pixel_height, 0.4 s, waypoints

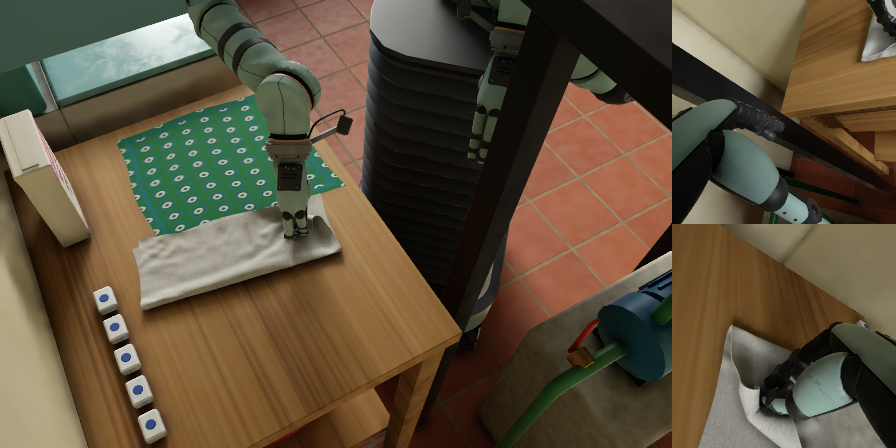R -51 767 517, 7 100 -6, -12 -5 -99, 2, tips 13 31 105, 18 44 106, 3 46 106. L 207 638 595, 0 100 0, 28 0 96, 81, tips 13 10 103, 18 -89 104, 3 -89 105. Camera 783, 0 83 56, 100 0 0

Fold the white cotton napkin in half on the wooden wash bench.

R301225015500500500498t500508500i500494498m500492500 L480130144500500500500
